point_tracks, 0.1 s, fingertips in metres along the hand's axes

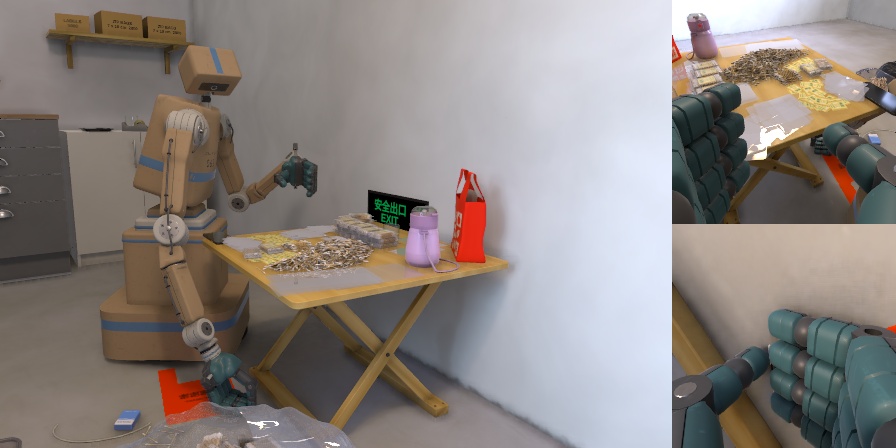R -288 561 1581, 50 86 9, -85 47 25, 0, tips 0 -29 181, 43 -3 174, 14 -3 174, -14 -3 174, -43 -3 174. L -154 -161 1992, 10 43 -90, -99 1 -11, 75, tips 0 52 180, 43 -49 184, 14 -49 184, -14 -49 184, -43 -49 184. Camera 883, 1 -98 -20
0: (222.1, 371.5, 1.570)
1: (244.8, 402.7, 1.578)
2: (239.5, 405.2, 1.583)
3 thumb: (0.000, -0.029, 0.181)
4 index: (0.043, -0.003, 0.174)
5 middle: (0.014, -0.003, 0.174)
6 ring: (-0.014, -0.003, 0.174)
7 little: (-0.043, -0.003, 0.174)
10: (294.7, 171.5, 2.099)
11: (283.4, 181.9, 1.987)
12: (307.8, 181.9, 1.997)
13 thumb: (0.000, 0.052, 0.180)
14 index: (0.043, -0.049, 0.184)
15 middle: (0.014, -0.049, 0.184)
16 ring: (-0.014, -0.049, 0.184)
17 little: (-0.043, -0.049, 0.184)

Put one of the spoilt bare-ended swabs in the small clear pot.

0: (222.2, 371.5, 1.569)
1: (244.9, 402.7, 1.577)
2: (239.6, 405.2, 1.582)
4 index: (0.043, -0.002, 0.174)
5 middle: (0.014, -0.002, 0.174)
6 ring: (-0.014, -0.002, 0.174)
7 little: (-0.043, -0.002, 0.174)
10: (294.8, 171.6, 2.099)
11: (283.4, 182.0, 1.987)
12: (307.8, 182.0, 1.997)
13 thumb: (0.000, 0.051, 0.180)
14 index: (0.043, -0.049, 0.183)
16 ring: (-0.014, -0.049, 0.183)
